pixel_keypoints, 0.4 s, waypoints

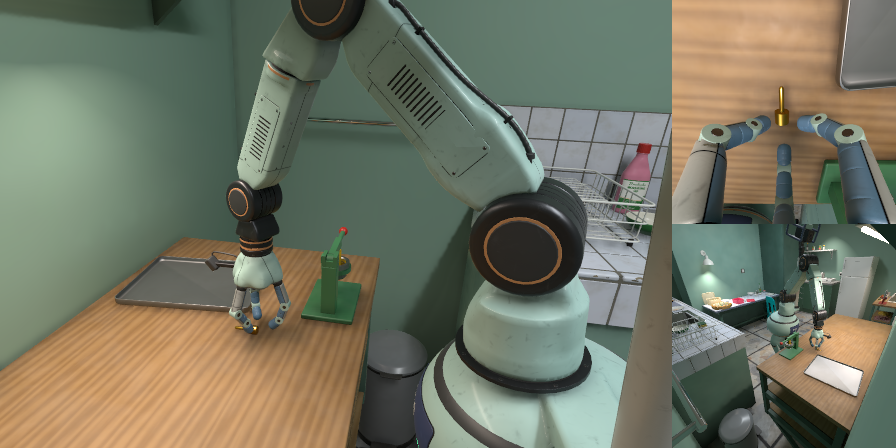R -150 189 817, -3 94 35, 64 -25 73, 36, tips 0 -26 147, 22 13 147, -22 13 147. Base. Camera 1324, 4 -93 -36

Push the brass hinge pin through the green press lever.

R420565502413655504432638499t500501500i499500500m500499500 B500500500
